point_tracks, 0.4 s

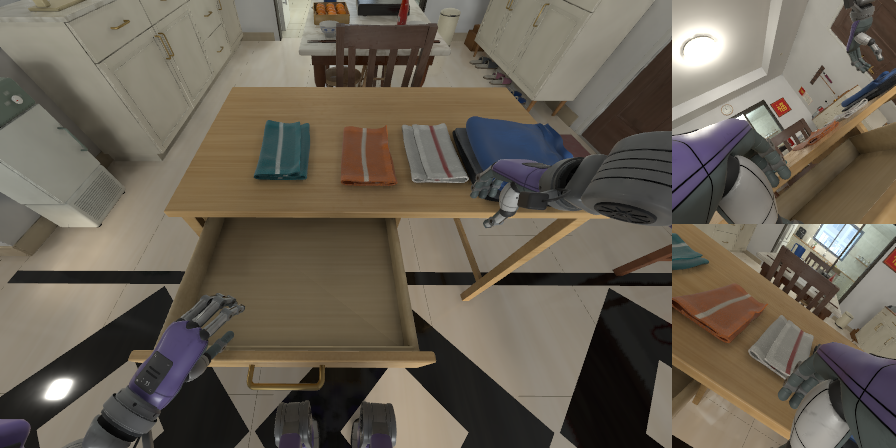R 282 -33 445, 0 51 86, 1 -86 51, 51, tips 15 14 125, 21 80 126, 4 80 126, -13 80 121. L -187 177 415, 30 -9 95, -32 93 19, 44, tips 15 -18 124, 21 -76 126, 4 -76 125, -13 -77 122. Base. Head 0 54. Camera 1214, 0 -58 -81
0: (528.1, 158.8, 0.341)
1: (489.3, 221.8, 0.426)
2: (477.5, 190.8, 0.463)
3: (0.015, 0.014, 0.125)
4: (0.021, 0.080, 0.126)
5: (0.004, 0.080, 0.126)
6: (-0.013, 0.080, 0.121)
10: (162.5, 367.9, 0.301)
11: (226.0, 337.2, 0.421)
12: (234.5, 306.8, 0.409)
13: (0.015, -0.018, 0.124)
14: (0.021, -0.076, 0.126)
15: (0.004, -0.076, 0.125)
16: (-0.013, -0.077, 0.122)
base: (0.000, 0.000, 0.000)
head: (0.000, 0.951)

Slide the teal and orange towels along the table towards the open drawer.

0: (493.8, 145.7, 0.366)
1: (464.0, 209.0, 0.449)
2: (454.1, 178.5, 0.488)
3: (0.015, 0.010, 0.125)
4: (0.021, 0.083, 0.126)
5: (0.004, 0.082, 0.126)
6: (-0.013, 0.083, 0.121)
10: (191.6, 295.3, 0.348)
11: (238.0, 288.4, 0.469)
12: (245.3, 254.3, 0.458)
13: (0.015, -0.011, 0.124)
14: (0.021, -0.082, 0.126)
15: (0.004, -0.082, 0.125)
16: (-0.013, -0.083, 0.122)
